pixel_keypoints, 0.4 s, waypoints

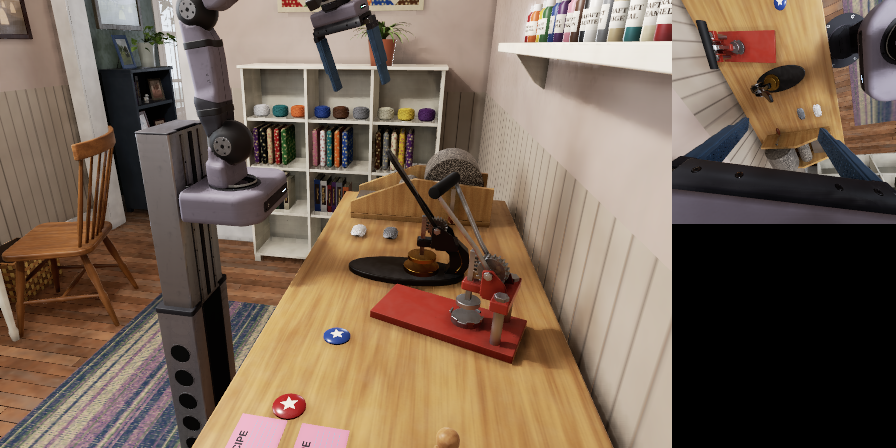R 55 -329 1035, 32 82 48, -76 -8 65, 128. Camera 559, 0 -93 -37

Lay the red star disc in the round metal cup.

R508215486549289488500301481
